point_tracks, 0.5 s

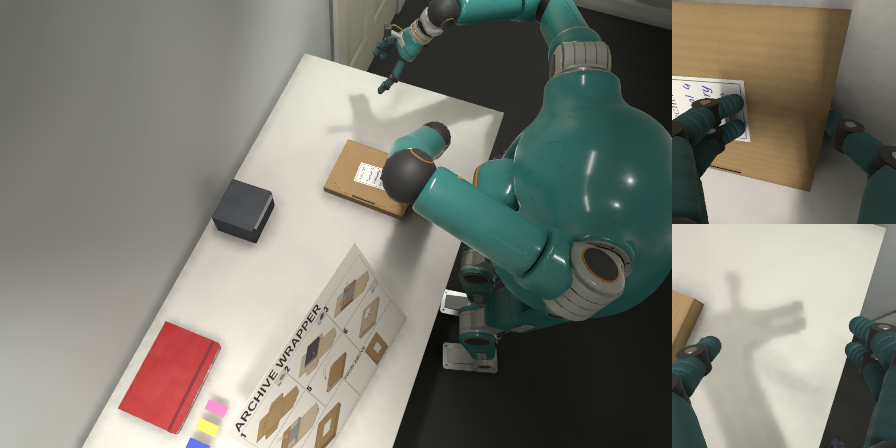R 121 -408 1422, -55 37 75, 0 -90 44, 105, tips 0 -62 145, 12 60 147, -12 60 147. L 173 -104 1386, -18 35 92, 91 42 1, 63, tips 0 40 145, 12 -40 146, -12 -41 146. Base. Camera 1239, -2 -44 -90
0: (410.0, 41.0, 1.332)
1: (381.5, 87.7, 1.395)
2: (379.7, 51.2, 1.450)
3: (0.000, -0.062, 0.145)
4: (0.012, 0.060, 0.147)
5: (-0.012, 0.060, 0.147)
10: (416.5, 161.2, 1.276)
11: (416.4, 189.5, 1.386)
12: (387.3, 175.8, 1.385)
13: (0.000, 0.040, 0.145)
14: (0.012, -0.040, 0.146)
15: (-0.012, -0.041, 0.146)
base: (0.000, 0.000, 0.000)

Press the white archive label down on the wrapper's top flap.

0: (409.8, 41.0, 1.332)
1: (381.4, 87.9, 1.395)
2: (379.5, 51.2, 1.450)
4: (0.012, 0.061, 0.147)
5: (-0.012, 0.061, 0.147)
10: (417.9, 161.3, 1.273)
11: (419.9, 190.5, 1.383)
12: (388.3, 176.0, 1.384)
13: (0.000, 0.044, 0.145)
14: (0.012, -0.043, 0.146)
15: (-0.012, -0.043, 0.146)
